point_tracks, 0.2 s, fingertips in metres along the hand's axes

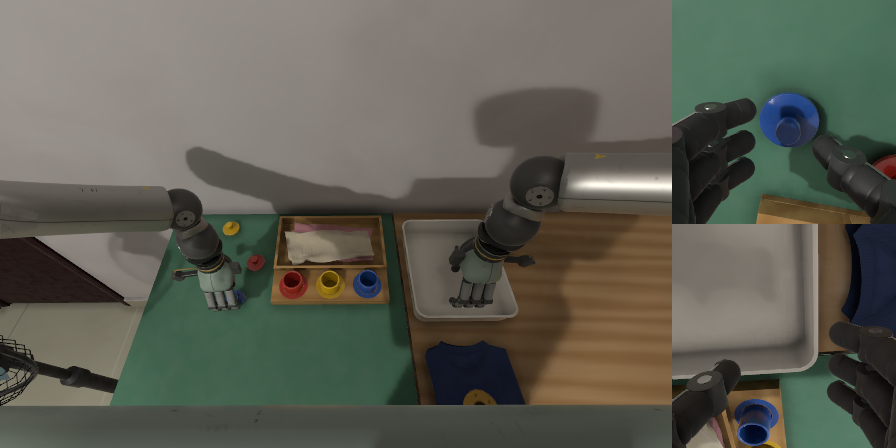R 275 130 674, -1 57 82, 1 82 -57, 59, tips 0 -39 145, 23 38 147, 0 38 146, -23 37 146. L -272 177 782, 0 63 78, -10 -78 62, 38, tips 0 29 145, 23 -27 147, 0 -27 146, -23 -27 147. Base. Camera 799, 0 -58 -82
0: (481.6, 255.5, 0.576)
1: (455.2, 265.8, 0.697)
2: (464.0, 299.2, 0.651)
3 thumb: (0.000, -0.039, 0.145)
4 index: (0.023, 0.038, 0.147)
5 middle: (0.000, 0.038, 0.146)
6 ring: (-0.023, 0.037, 0.146)
10: (214.7, 267.9, 0.689)
11: (230.2, 281.7, 0.801)
12: (227.6, 302.5, 0.764)
13 thumb: (0.000, 0.029, 0.145)
14 index: (0.023, -0.027, 0.147)
15 middle: (0.000, -0.027, 0.146)
16 ring: (-0.023, -0.027, 0.147)
base: (0.000, 0.000, 0.000)

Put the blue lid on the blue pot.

0: (481.6, 255.5, 0.576)
1: (455.2, 265.8, 0.697)
2: (464.0, 299.3, 0.651)
6 ring: (-0.023, 0.038, 0.146)
10: (216.4, 269.0, 0.699)
11: (231.4, 283.7, 0.808)
12: (229.2, 301.7, 0.776)
13 thumb: (0.000, 0.024, 0.145)
14 index: (0.023, -0.021, 0.147)
15 middle: (0.000, -0.022, 0.146)
16 ring: (-0.023, -0.021, 0.147)
